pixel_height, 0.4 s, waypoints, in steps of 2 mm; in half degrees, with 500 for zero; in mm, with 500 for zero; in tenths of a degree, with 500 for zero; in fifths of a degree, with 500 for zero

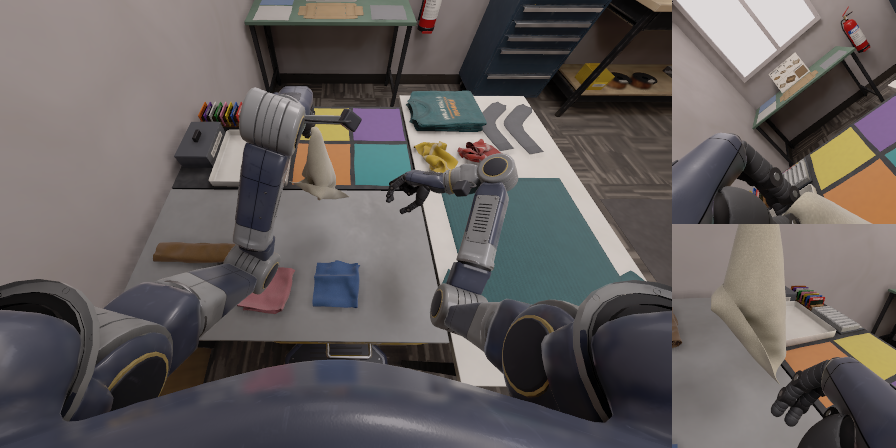R 171 532 370, -43 88 -20, -65 -15 74, 31, tips 15 24 124, 24 70 125, 6 70 125, -10 40 66, -21 39 59. L -65 342 442, 0 93 38, 0 38 -93, 0, tips 15 -37 125, 26 -48 125, 8 -49 125, -10 -43 56, -22 -42 51. Base. Head 0 60. Camera 1530, 0 87 50, 100 0 0

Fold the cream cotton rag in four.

R390199499498498506499t500500500m500500500r500500500l501500500 L306128594t502473489i495510496m497512494r500500500l501501501 B500500500 E501500
